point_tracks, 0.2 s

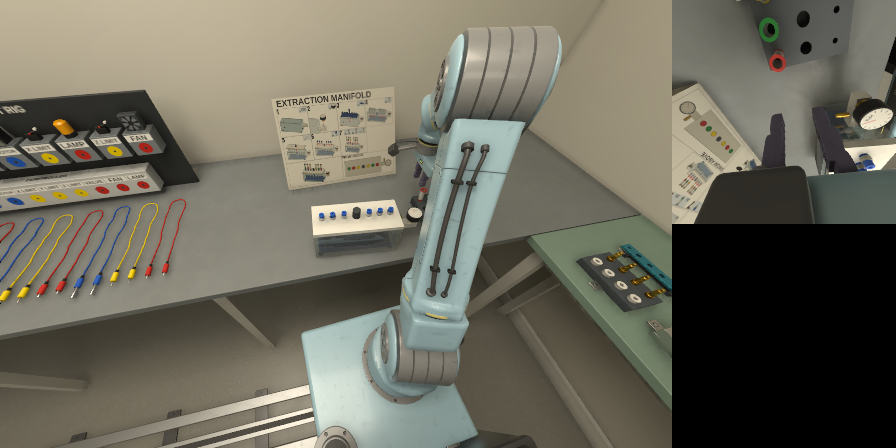R 248 -148 705, -1 62 79, 19 77 -61, 29. Base. Head -15 52. Camera 607, 0 -62 -79
0: (429.9, 138.0, 0.611)
1: (413.8, 168.8, 0.720)
2: (420.3, 179.2, 0.691)
base: (0.000, 0.000, 0.000)
head: (-0.262, 0.906)

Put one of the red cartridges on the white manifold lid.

0: (435.4, 145.3, 0.645)
1: (419.1, 173.6, 0.754)
2: (425.7, 183.9, 0.724)
